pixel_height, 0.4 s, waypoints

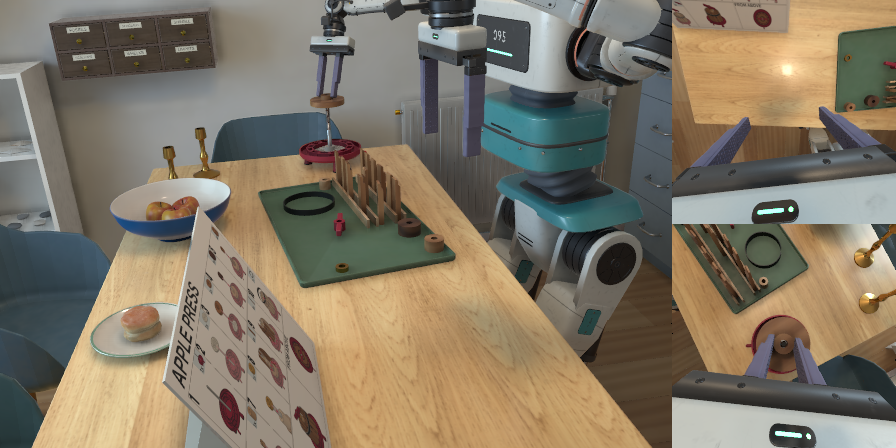R -54 413 1952, -18 92 -34, -89 0 46, 36. L 158 284 971, 0 100 0, -30 0 95, 128. Base. Camera 640, -3 40 92, 100 6 0

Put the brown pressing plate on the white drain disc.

R328115155499500500490 B500500500
